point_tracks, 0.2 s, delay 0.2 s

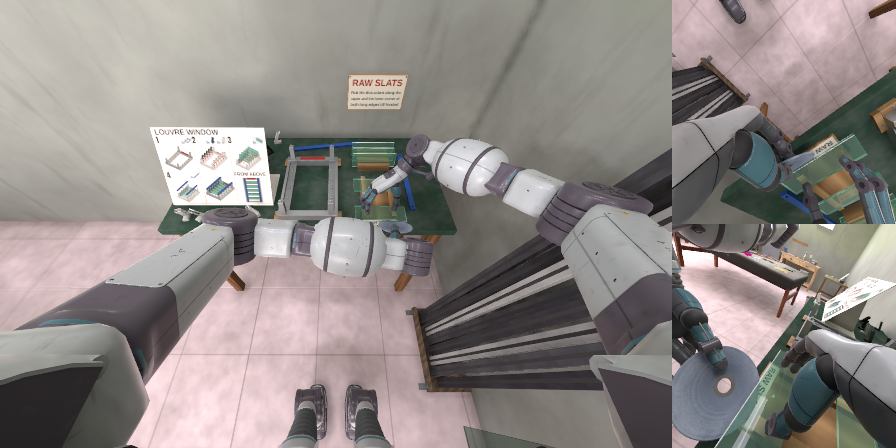R 175 -63 878, -1 73 68, -99 7 -9, 87, tips 22 4 154, 33 111 155, 9 111 154. L 206 27 801, 13 -64 76, -3 -77 -64, 1, tips 20 -46 153, 35 -65 154, 9 -70 154. Base. Head 0 54. Camera 726, 0 -58 -81
0: (384.7, 180.7, 0.796)
1: (393.0, 206.1, 0.883)
2: (366.3, 207.9, 0.873)
3: (0.022, 0.004, 0.154)
4: (0.033, 0.111, 0.155)
5: (0.009, 0.111, 0.154)
10: (394.9, 255.5, 0.710)
11: (393.0, 228.2, 0.794)
12: (392.2, 232.6, 0.808)
13: (0.020, -0.046, 0.153)
14: (0.035, -0.065, 0.154)
15: (0.009, -0.070, 0.154)
base: (0.000, 0.000, 0.000)
head: (0.002, 0.951)

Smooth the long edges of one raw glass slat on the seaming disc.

0: (384.3, 186.9, 0.818)
1: (392.9, 211.7, 0.902)
2: (365.9, 213.4, 0.892)
3: (0.022, 0.005, 0.154)
4: (0.033, 0.112, 0.155)
5: (0.008, 0.121, 0.156)
10: (416.2, 253.0, 0.708)
11: (411.6, 227.6, 0.798)
12: (410.5, 232.0, 0.810)
13: (0.023, -0.072, 0.142)
14: (0.033, -0.058, 0.152)
15: (0.006, -0.044, 0.138)
base: (0.000, 0.000, -0.001)
